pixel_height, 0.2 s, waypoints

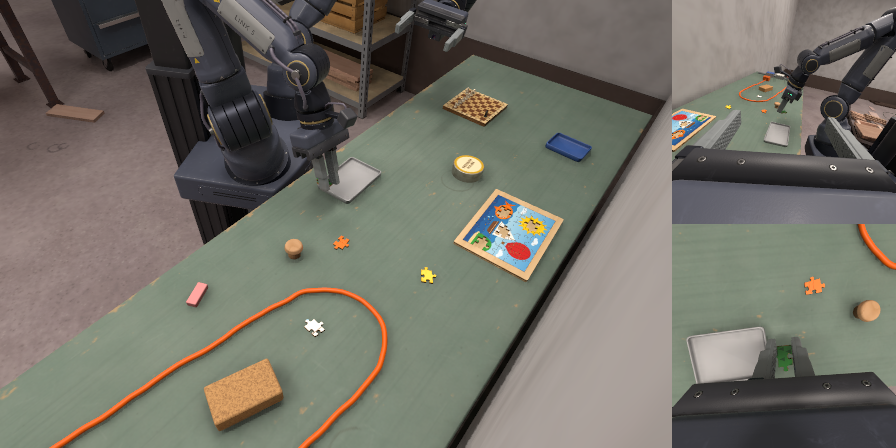R -7 566 651, 18 95 -25, -66 -7 -75, 19. L 200 403 958, -54 7 -84, -84 -10 53, 110. Base. Camera 638, 1 73 69, 100 -1 0

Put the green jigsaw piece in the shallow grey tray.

R344168065502491499498 L423035235500500500500 B500500500
